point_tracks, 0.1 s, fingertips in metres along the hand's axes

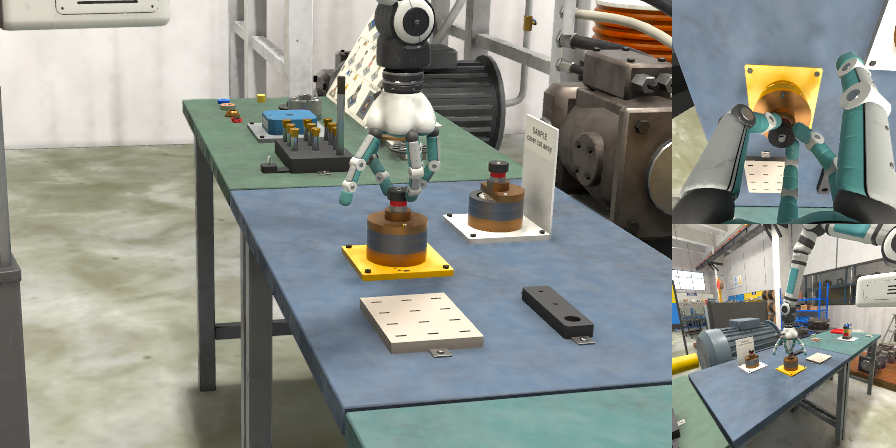R 94 -50 1661, -1 96 28, 78 19 -59, 24, tips 0 -19 144, 90 -29 145, 16 6 143, -3 23 145, -91 -30 144. Base. Camera 542, 2 -96 -29
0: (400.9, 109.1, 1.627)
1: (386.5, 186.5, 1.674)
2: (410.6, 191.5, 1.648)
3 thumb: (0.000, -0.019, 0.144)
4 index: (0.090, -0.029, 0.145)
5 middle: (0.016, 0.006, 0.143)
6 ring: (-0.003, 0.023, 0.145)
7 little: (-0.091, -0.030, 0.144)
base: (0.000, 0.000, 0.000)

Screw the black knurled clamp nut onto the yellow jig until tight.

0: (400.3, 108.9, 1.623)
1: (390.2, 187.3, 1.666)
2: (404.8, 190.6, 1.649)
3 thumb: (0.002, 0.002, 0.131)
5 middle: (-0.004, 0.008, 0.136)
6 ring: (-0.007, -0.008, 0.131)
7 little: (-0.089, -0.029, 0.145)
